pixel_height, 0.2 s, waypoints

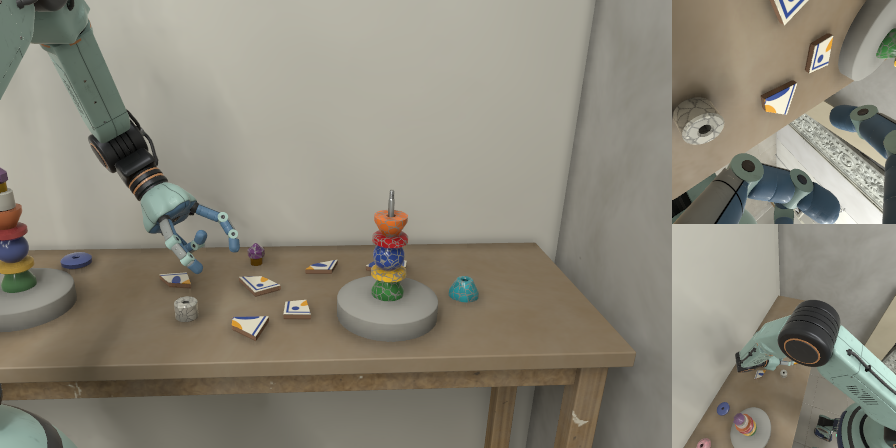R -209 418 883, 62 69 -37, 57 -72 -40, 68, tips 0 29 102, 42 24 147, -42 24 147. Base. Camera 514, 0 37 93, 100 -1 0

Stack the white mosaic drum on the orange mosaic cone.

R179279064503513513501t500500500i501500500m500499500 B500500500
